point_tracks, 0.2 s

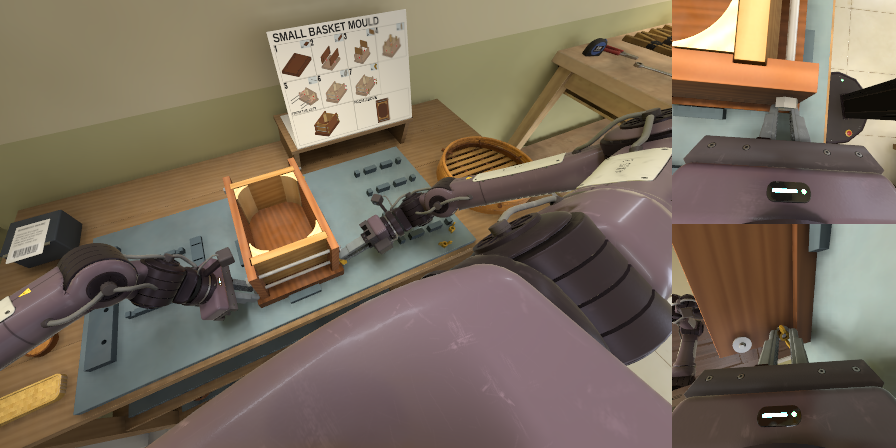R 21 77 632, -84 53 13, 36 35 87, 15. L -194 158 580, 46 31 83, 40 76 -51, 16. Base. Head -35 56. Camera 639, 0 -56 -83
0: (384.7, 228.2, 0.616)
1: (341.0, 252.0, 0.616)
2: (345.6, 255.4, 0.647)
10: (204.0, 286.3, 0.480)
11: (252.4, 299.1, 0.571)
12: (248.7, 284.9, 0.589)
base: (0.000, 0.000, 0.000)
head: (-0.608, 0.975)

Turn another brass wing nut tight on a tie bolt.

0: (384.5, 228.8, 0.616)
1: (339.0, 249.4, 0.622)
2: (347.6, 259.4, 0.645)
10: (204.2, 286.5, 0.480)
11: (251.7, 295.9, 0.575)
12: (249.6, 288.1, 0.585)
head: (-0.605, 0.975)
